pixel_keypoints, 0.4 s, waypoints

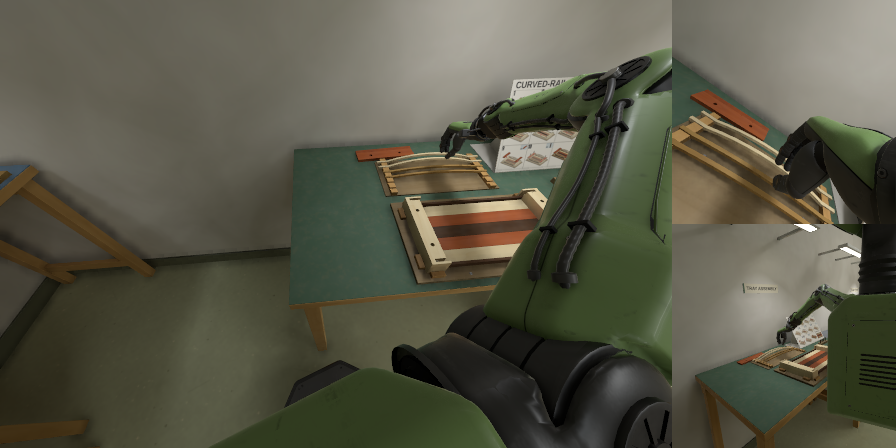R 367 -238 742, -2 49 87, -10 -87 48, 13, tips 15 33 124, 23 61 126, 6 61 126, -10 40 66. Base. Head -23 52. Camera 546, 0 -62 -78

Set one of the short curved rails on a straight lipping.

R620370565604416561602408553t499500500i500499500m500499500r500500500 B500500500
